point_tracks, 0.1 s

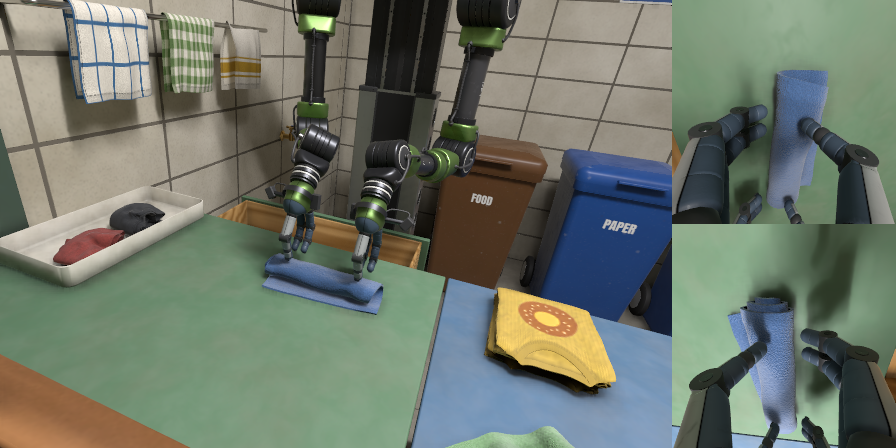R -92 55 839, -13 94 31, 35 -25 90, 37, tips 0 -28 146, 12 26 147, -12 27 147. L 55 92 789, -13 94 31, -35 25 -90, 37, tips 0 28 146, 12 -26 146, -12 -27 146. Base. Camera 1273, 8 -90 -43
0: (299.0, 195.6, 0.802)
1: (287.6, 251.9, 0.813)
2: (299.1, 244.0, 0.865)
3: (0.000, -0.028, 0.146)
4: (0.012, 0.026, 0.147)
5: (-0.012, 0.027, 0.147)
10: (370.5, 212.5, 0.752)
11: (357.4, 272.3, 0.763)
12: (365.1, 262.7, 0.814)
13: (0.000, 0.028, 0.146)
14: (0.012, -0.026, 0.146)
15: (-0.012, -0.027, 0.146)
base: (0.000, 0.000, 0.000)

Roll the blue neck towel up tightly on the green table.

0: (298.9, 204.4, 0.811)
1: (287.4, 260.1, 0.821)
2: (298.8, 251.9, 0.873)
4: (0.012, 0.027, 0.147)
10: (369.3, 222.1, 0.761)
11: (356.2, 281.2, 0.770)
12: (364.0, 271.3, 0.822)
14: (0.012, -0.027, 0.146)
